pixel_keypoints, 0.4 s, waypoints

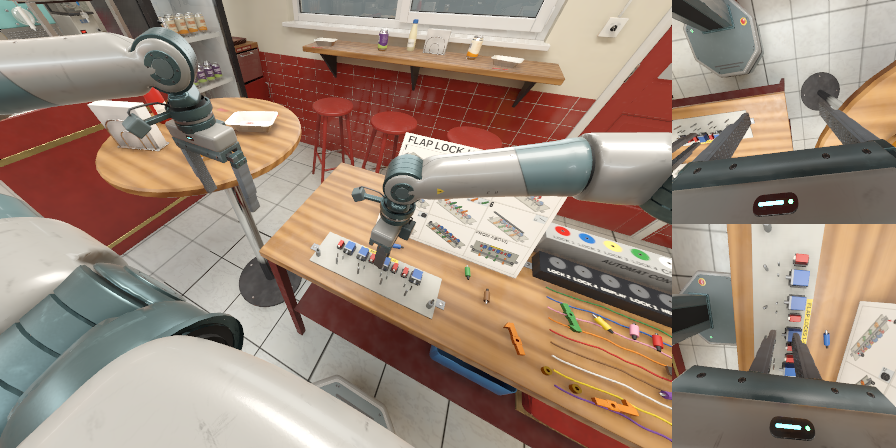R 124 90 599, 0 66 75, 54 -63 55, 30. L -244 -66 521, 1 67 75, -88 -35 32, 128. Base. Camera 574, 0 -67 -75

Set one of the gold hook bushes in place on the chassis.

R633568352607619372614594376 L370388496370444496416474496 B500500500
